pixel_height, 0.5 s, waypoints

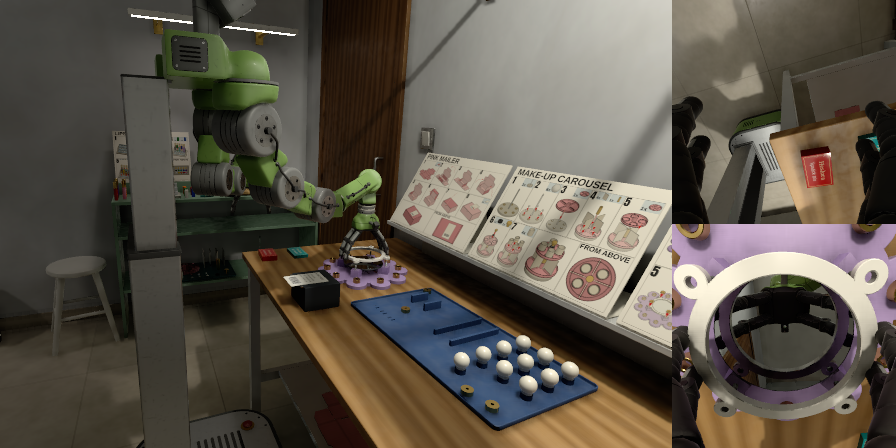R 117 467 1401, 0 100 0, -92 0 -38, 126, tips 19 -79 143, 18 78 144, -18 78 144, -18 -79 143. L -337 389 1698, 0 100 0, 99 0 11, 126, tips 18 74 147, 18 -74 147, -18 -74 147, -18 74 147. Base. Camera 539, 1 25 97, 100 -4 0

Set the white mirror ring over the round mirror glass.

R362259048500499500499t499517505i500475507m500474507r500530508 L250208151500500500500 B500500500
